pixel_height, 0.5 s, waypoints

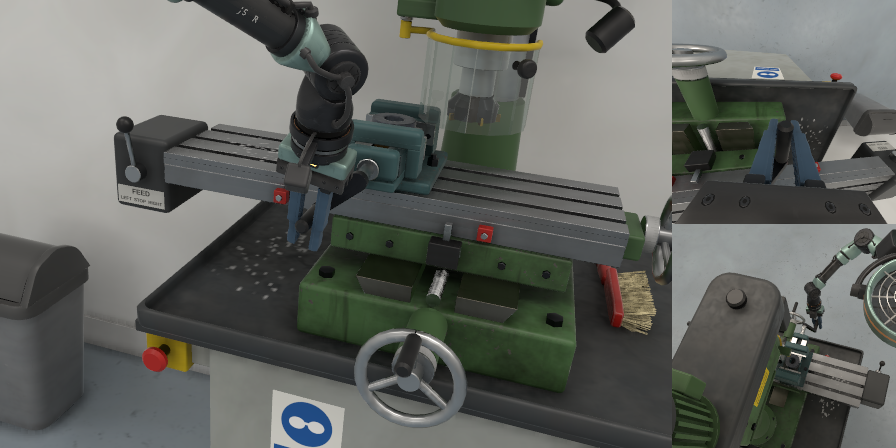R -14 348 748, -8 95 31, -94 -17 30, 18. Camera 539, 3 40 91, 100 -7 0

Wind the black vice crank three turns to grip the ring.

R307160290500500500494
